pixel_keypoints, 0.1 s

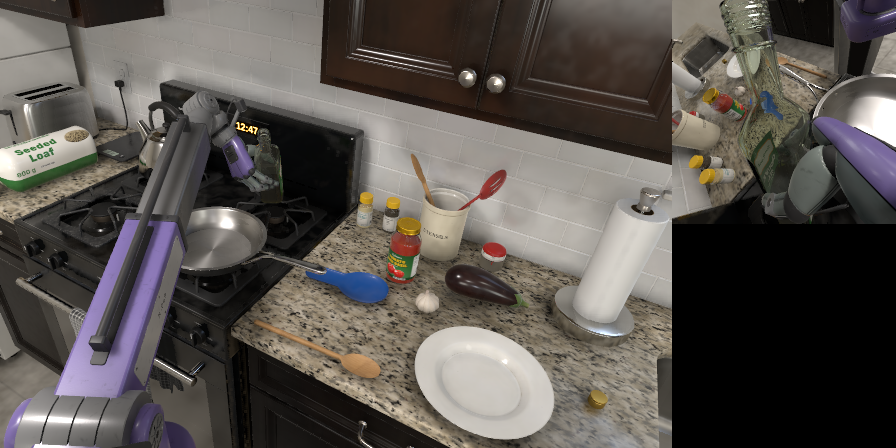R -164 -133 1217, 68 23 69, 9 92 -39, 55, tips 14 11 123, 21 81 123, 4 81 123, -13 81 119, -27 77 107. Camera 1683, 6 -84 -55

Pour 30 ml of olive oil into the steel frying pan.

R374400513415404506414436517t503536488i500482498m501483496r501493499l500500500
